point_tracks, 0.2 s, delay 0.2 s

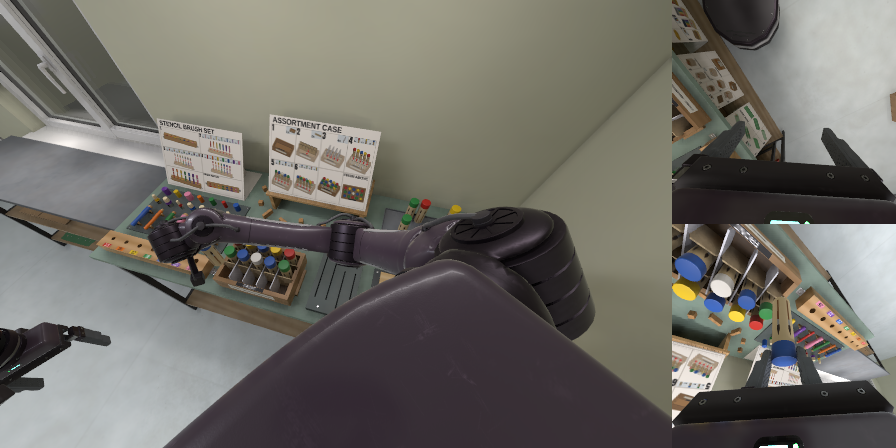R -378 53 653, -29 8 95, -87 40 -30, 35. L -556 288 486, 0 58 81, -76 53 -38, 110. Base. Head -41 54. Camera 1632, 0 -58 -81
0: (187.4, 241.8, 0.538)
1: (211.0, 237.9, 0.661)
2: (190.9, 246.1, 0.645)
10: (3.5, 353.3, 0.388)
11: (31.3, 385.0, 0.461)
12: (105.3, 338.0, 0.510)
base: (0.000, 0.000, 0.000)
head: (-0.711, 0.948)

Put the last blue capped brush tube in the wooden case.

0: (191.4, 246.2, 0.551)
1: (213.2, 241.5, 0.673)
2: (195.0, 249.1, 0.659)
10: (3.5, 353.3, 0.388)
11: (31.2, 385.0, 0.461)
12: (105.2, 338.1, 0.510)
